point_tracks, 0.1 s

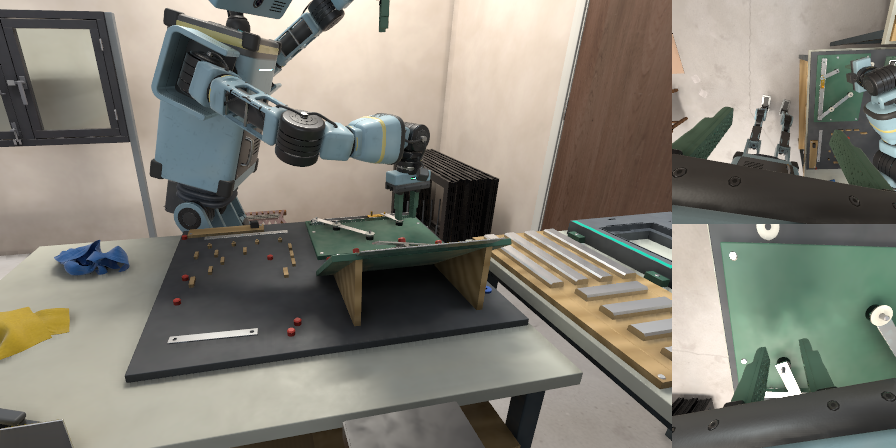R 189 -27 1051, 0 93 38, -90 17 -41, 35. L 138 -576 1123, 0 93 37, -6 37 -93, 110. Base. Camera 445, 0 -93 -38
0: (407.6, 170.0, 1.005)
1: (412.8, 211.6, 1.062)
2: (396.2, 214.7, 1.039)
10: (384.3, -23.1, 1.078)
11: (383.8, 22.6, 1.063)
12: (381.3, 27.2, 1.183)
base: (0.000, 0.000, 0.000)

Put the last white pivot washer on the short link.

0: (418.5, 174.7, 0.962)
1: (423.9, 218.1, 1.016)
2: (405.6, 220.8, 0.998)
10: (384.3, -23.1, 1.078)
11: (383.8, 22.6, 1.063)
12: (381.3, 27.1, 1.183)
